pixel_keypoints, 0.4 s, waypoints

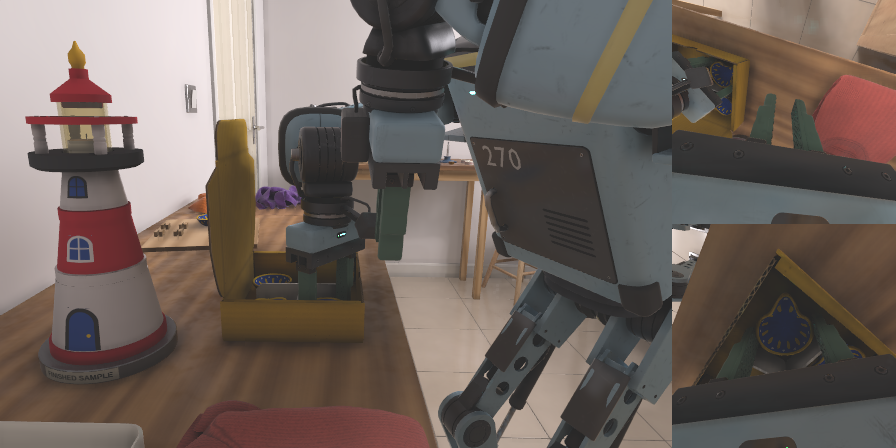R -13 113 616, -1 97 25, -64 18 -75, 63. L 47 12 399, -2 87 49, 0 49 -87, 20. Base. Camera 287, 1 -97 -25

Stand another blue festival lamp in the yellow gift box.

R490495500511604509466637490 L563320500 B500500500
